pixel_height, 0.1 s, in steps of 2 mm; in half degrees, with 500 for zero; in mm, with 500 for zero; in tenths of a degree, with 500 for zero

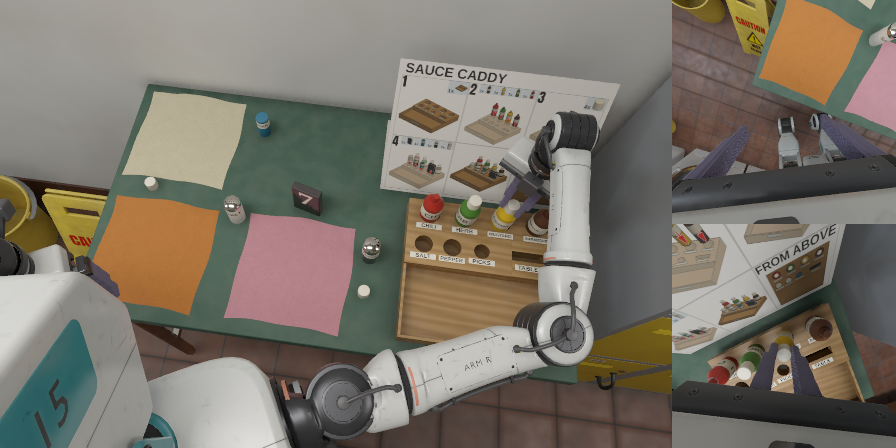R 365 890 424, 0 100 0, 74 0 -67, 24. L -428 807 201, 0 100 0, 93 0 37, 128. Base. Camera 1838, 1 92 40, 100 -1 0

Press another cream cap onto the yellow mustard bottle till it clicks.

R513204476500500500494 L069303516 B500500500
